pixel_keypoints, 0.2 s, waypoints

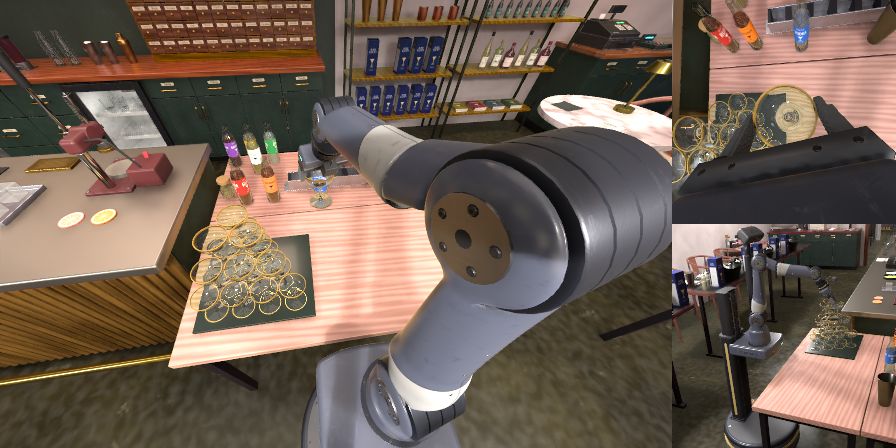R -46 -138 621, -21 20 96, 92 -28 26, 83. Base. Head -7 48. Camera 777, 0 -67 -74

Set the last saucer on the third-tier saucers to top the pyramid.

R467381433445425444480412446 B500500500
